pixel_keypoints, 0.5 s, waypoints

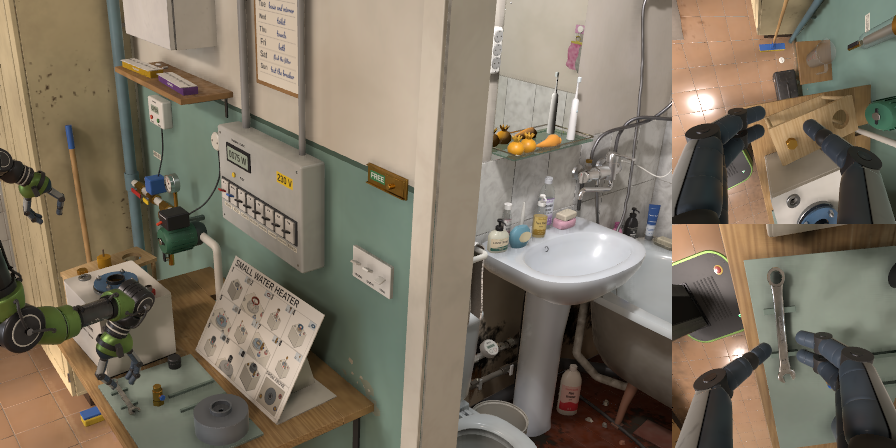R -551 402 1917, 3 88 46, 82 -28 50, 26, tips 0 -22 145, 12 21 146, -12 21 147. L -873 -30 2266, 10 73 68, 91 -34 23, 42, tips 0 30 146, 12 -28 146, -12 -29 147. Base. Camera 1207, 1 -92 -40

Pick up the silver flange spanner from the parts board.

R284695513279758508299748511t500500500i500500500m500500500 L199439500226478501203490500t500500499i500500500m500500500 B500500500
